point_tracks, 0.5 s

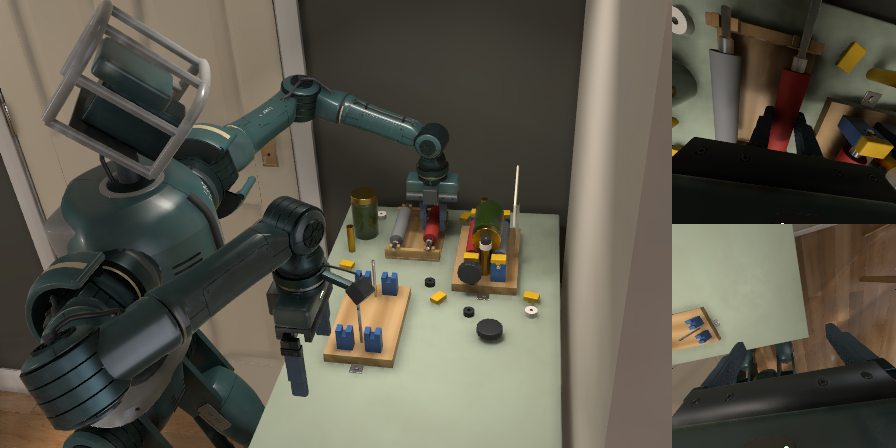R -33 178 1014, 9 85 53, -23 53 -81, 110. L 220 0 1687, 9 84 53, 97 6 -25, 29. Base. Camera 957, -9 -84 -53
0: (300.9, 283.4, 0.951)
1: (322.8, 323.9, 1.067)
2: (297.7, 388.9, 0.961)
10: (431.7, 176.5, 1.623)
11: (443.6, 223.7, 1.681)
12: (421.9, 222.4, 1.693)
base: (0.000, 0.000, 0.000)

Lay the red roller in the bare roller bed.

0: (300.5, 283.5, 0.951)
1: (322.5, 324.0, 1.067)
2: (297.4, 389.0, 0.961)
10: (421.0, 164.2, 1.562)
11: (426.3, 214.3, 1.620)
12: (418.5, 211.8, 1.631)
